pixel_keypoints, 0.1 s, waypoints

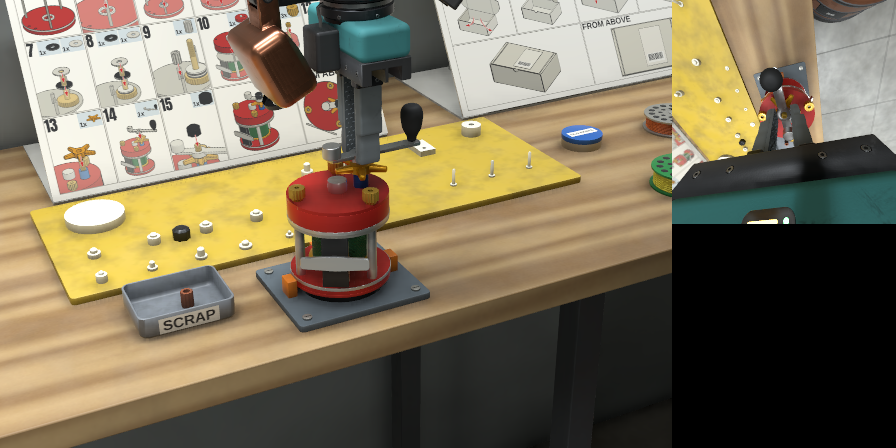R 22 -72 963, 4 90 43, 42 38 -83, 19. Base. Camera 515, -3 -89 -45

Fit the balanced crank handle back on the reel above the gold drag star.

R520192502516378499531396504 B500500500
